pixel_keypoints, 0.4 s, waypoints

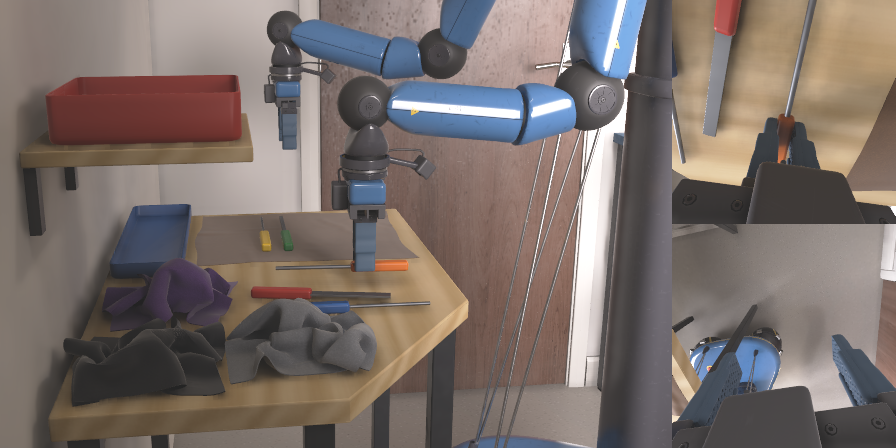R -101 -177 1759, 0 96 27, -13 -26 96, 94. L 40 52 1205, 0 96 27, -6 -27 96, 15. Base. Camera 402, 0 -96 -27

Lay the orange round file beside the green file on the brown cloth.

R450286500 L513384507514503505512511509 B500501500
